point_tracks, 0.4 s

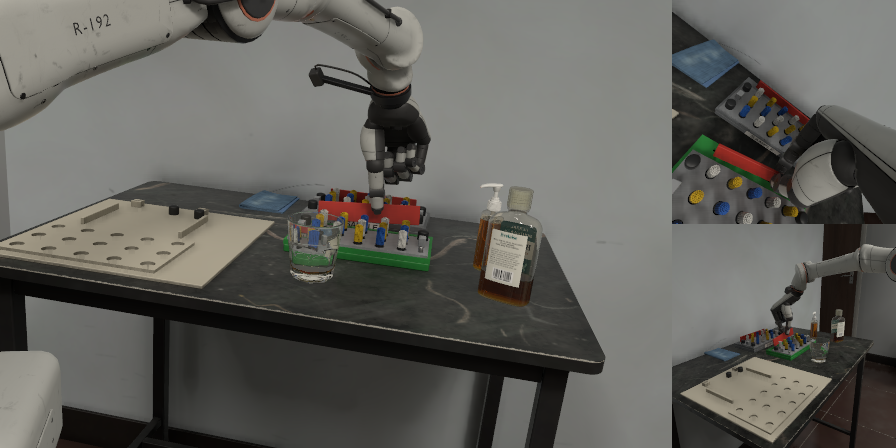R 76 -40 1090, -5 99 16, 24 -14 96, 0, tips 21 53 176, 23 74 179, 9 64 89, -15 61 79, -31 60 72. Base. Camera 1078, 9 -96 -27
0: (382.2, 132.2, 1.071)
1: (376.9, 201.2, 1.081)
2: (378.8, 200.0, 1.100)
3: (0.021, 0.053, 0.176)
4: (0.023, 0.074, 0.179)
5: (0.009, 0.064, 0.089)
6: (-0.015, 0.061, 0.079)
7: (-0.031, 0.060, 0.072)
base: (0.000, 0.000, 0.000)

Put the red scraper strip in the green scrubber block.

0: (381.0, 135.6, 1.076)
1: (375.6, 204.2, 1.084)
2: (378.1, 203.1, 1.103)
3: (0.024, 0.065, 0.173)
4: (0.026, 0.061, 0.174)
